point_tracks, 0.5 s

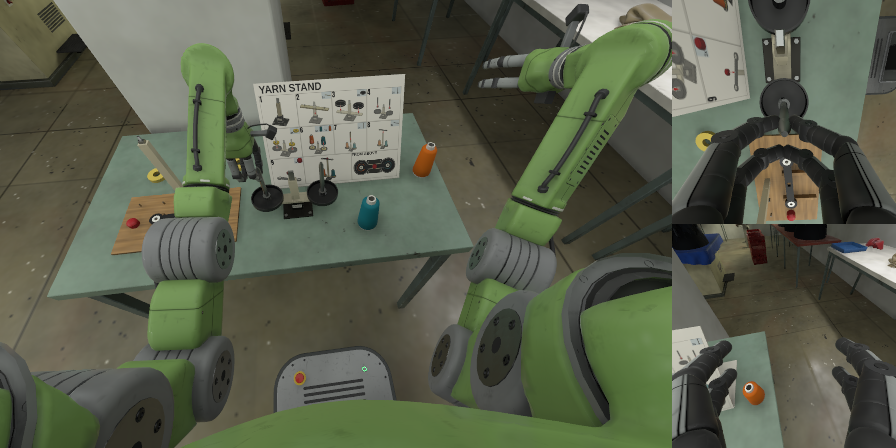R 395 -322 562, 7 -43 90, 100 8 -4, 116, tips 18 -66 147, 18 66 147, -18 66 146, -18 -66 147. L -216 -127 660, 2 53 85, 6 84 -53, 6, tips 19 11 146, 18 -11 146, -18 -5 143, -18 5 143. Base. Camera 653, 0 -53 -85
0: (553.8, 69.8, 0.455)
1: (484.0, 73.6, 0.565)
2: (547.9, 76.9, 0.559)
3: (0.018, -0.066, 0.147)
4: (0.018, 0.066, 0.147)
5: (-0.018, 0.066, 0.146)
6: (-0.018, -0.066, 0.147)
10: (234.5, 134.8, 0.559)
11: (250.1, 177.2, 0.653)
12: (251.3, 169.5, 0.667)
13: (0.019, 0.011, 0.146)
14: (0.018, -0.011, 0.146)
15: (-0.018, -0.005, 0.143)
16: (-0.018, 0.005, 0.143)
base: (0.000, 0.000, 0.000)

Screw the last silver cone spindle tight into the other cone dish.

0: (554.0, 69.8, 0.454)
1: (484.0, 73.7, 0.565)
2: (548.1, 77.0, 0.559)
5: (-0.018, 0.065, 0.147)
6: (-0.018, -0.065, 0.147)
10: (241.2, 129.2, 0.567)
11: (252.0, 169.5, 0.666)
12: (259.4, 167.1, 0.671)
13: (0.019, -0.005, 0.138)
14: (0.018, 0.013, 0.133)
15: (-0.018, 0.011, 0.134)
16: (-0.018, -0.012, 0.134)
